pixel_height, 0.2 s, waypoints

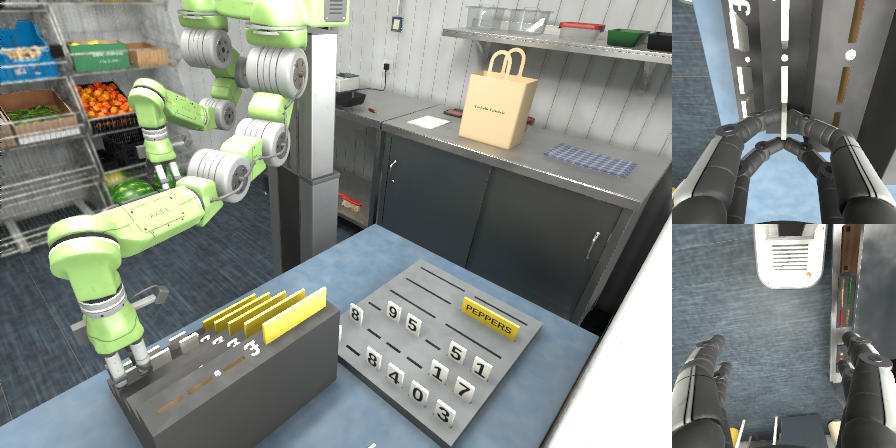R -464 515 1013, 0 100 0, 63 0 -78, 126, tips 18 -74 147, 18 74 147, -18 74 147, -18 -74 147. L -328 568 438, -1 100 0, 69 1 -72, 2, tips 18 9 146, 18 -9 147, -18 -6 145, -18 6 145. Base. Camera 678, 2 52 85, 100 -4 0

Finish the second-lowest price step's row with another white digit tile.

R166187162500500500500 L127370110499500500506t500503500i500498500m500498500r500503500 B500500500
